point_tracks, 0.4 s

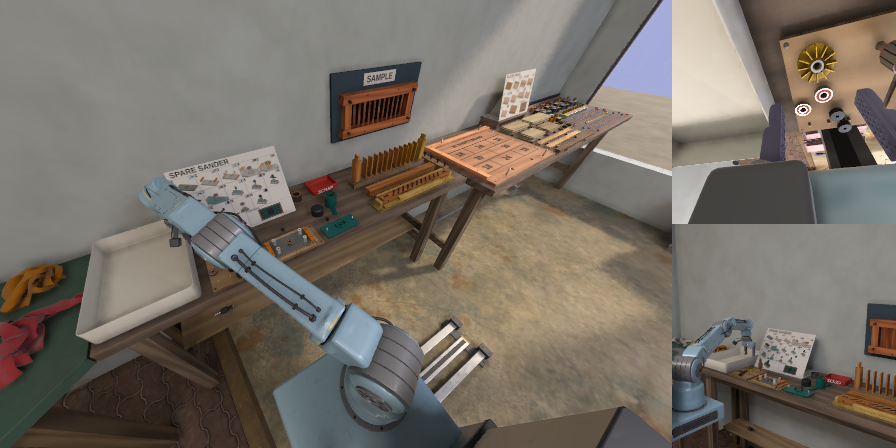R -500 55 775, 0 72 70, 85 -37 38, 63. Base. Camera 686, 0 -72 -70
0: (173.1, 213.0, 0.692)
1: (177.3, 243.8, 0.759)
2: (203.5, 234.2, 0.791)
base: (0.000, 0.000, 0.000)

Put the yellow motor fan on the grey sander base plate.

0: (180.1, 214.5, 0.698)
1: (183.5, 244.9, 0.766)
2: (209.3, 235.4, 0.798)
